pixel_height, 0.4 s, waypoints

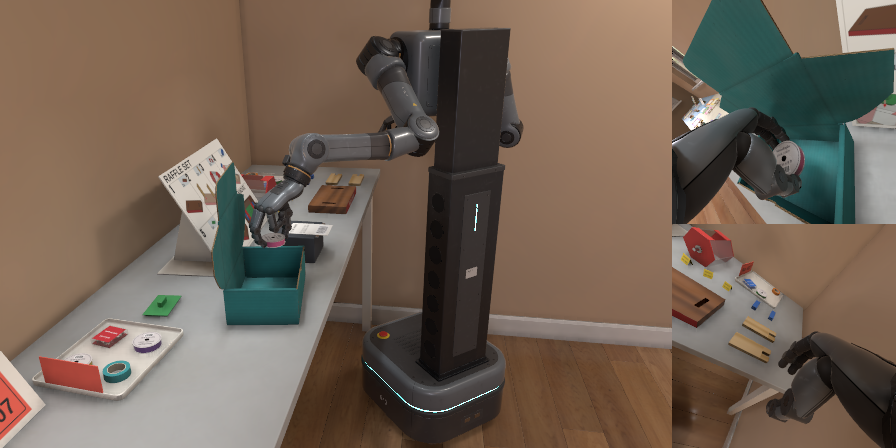R 215 470 2073, -1 100 0, -94 0 35, 50, tips 17 14 124, 27 80 125, 6 80 124, -13 40 67. L -154 482 1160, -1 100 -2, 76 2 65, 49, tips 17 -15 123, 27 -80 124, 6 -81 125, -14 -42 57. Base. Camera 622, -1 36 93, 100 2 0

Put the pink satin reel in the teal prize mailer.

R392141152500500500501t500500500i500500500m500500500r500499500 L270259081501500500485t501487499i500504500m500508498r500501500 B500500500
